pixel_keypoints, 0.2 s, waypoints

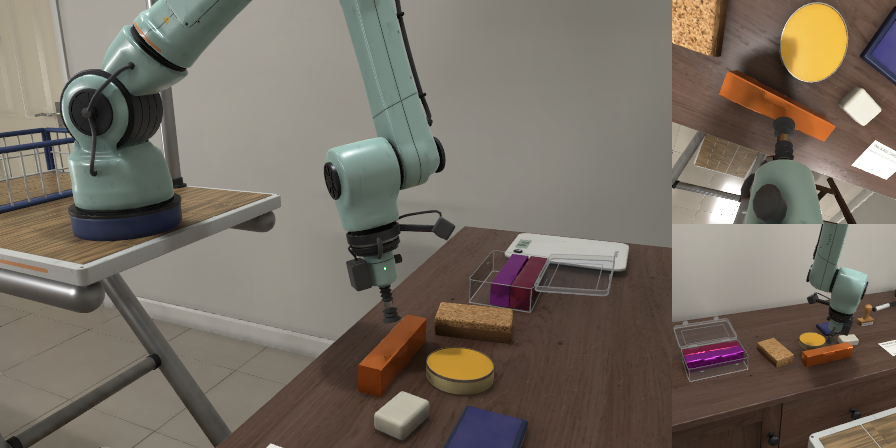R 74 127 755, 22 96 17, 24 12 -96, 40. Camera 395, -3 -96 -27

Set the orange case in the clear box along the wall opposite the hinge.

R544528499547644505562668506
